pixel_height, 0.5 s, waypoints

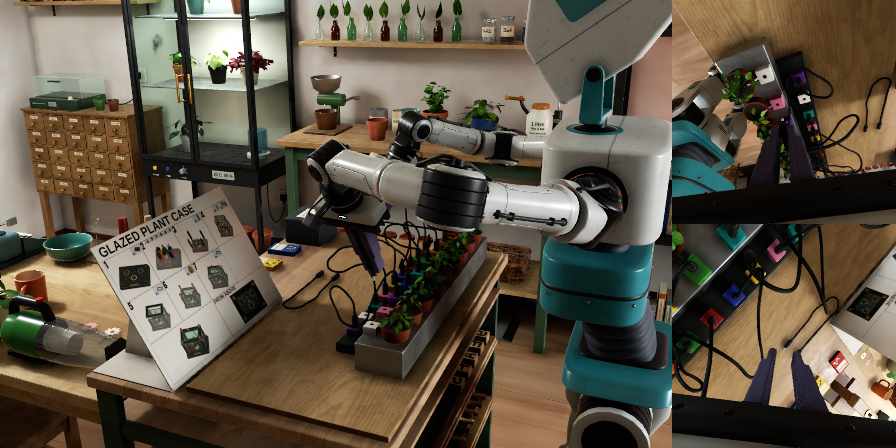R 62 569 1592, -43 90 -7, -88 -43 -19, 24. L 58 526 1257, 29 88 38, -81 2 58, 11. Base. Camera 721, -1 33 94, 100 3 0

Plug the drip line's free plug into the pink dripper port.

R350239108493565470500 L382287138502502503489 B500500500
